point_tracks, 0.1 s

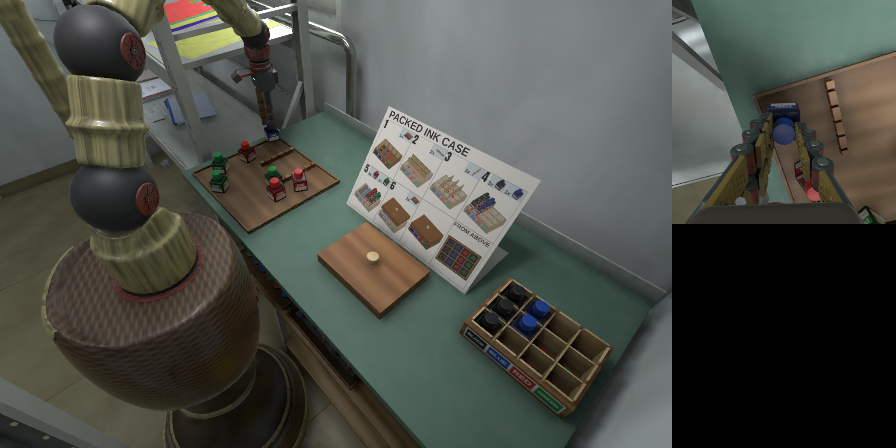R -229 -356 1202, 2 70 72, 45 64 -63, 25. Base. Camera 715, -2 -70 -72
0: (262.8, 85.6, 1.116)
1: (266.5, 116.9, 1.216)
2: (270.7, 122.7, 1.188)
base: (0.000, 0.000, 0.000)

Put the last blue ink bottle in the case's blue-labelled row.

0: (261.7, 70.5, 1.073)
1: (266.0, 104.8, 1.170)
2: (269.5, 109.2, 1.148)
